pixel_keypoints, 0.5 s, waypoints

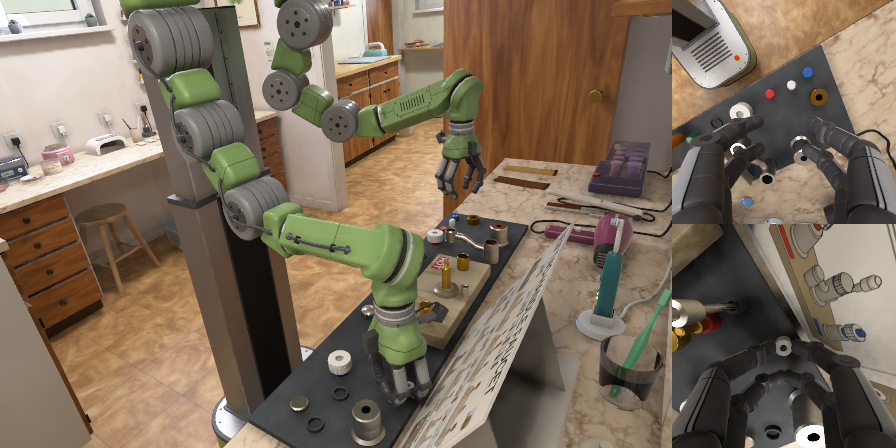R 102 268 718, 10 89 43, 43 35 -83, 12, tips 18 -14 145, 18 14 146, -18 6 142, -18 -4 142. L 324 -90 1153, 11 90 43, 90 -27 34, 46, tips 19 31 147, 18 -31 147, -18 -30 147, -18 30 147. Base. Camera 593, -10 -90 -43

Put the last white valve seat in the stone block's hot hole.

R559577461559668457567679470t500525487i500464479m500474484r500524485 L623380500633442500612451500t500500500i500499500m500500500r500500500 B500500500
